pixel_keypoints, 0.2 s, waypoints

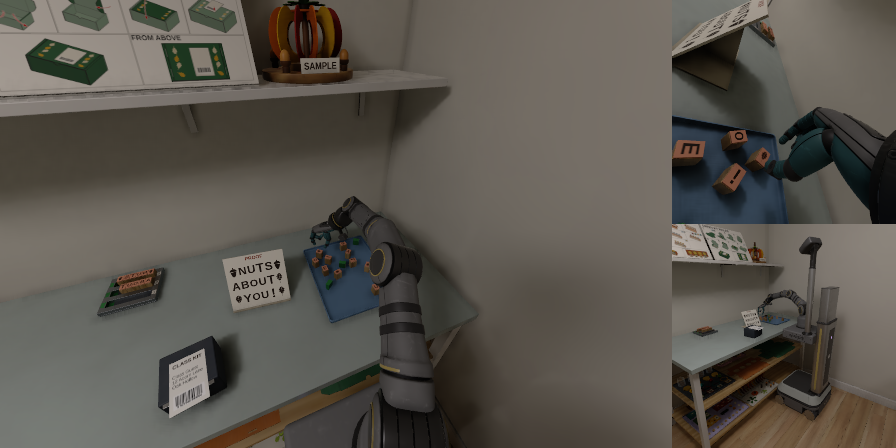R -61 77 881, -8 77 63, -95 -25 18, 18, tips 13 18 104, 12 61 106, 6 37 62. Base. Camera 676, 0 -79 -62

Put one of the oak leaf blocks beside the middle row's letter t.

R484497511487535511480532509t499500500i500499500m500500500
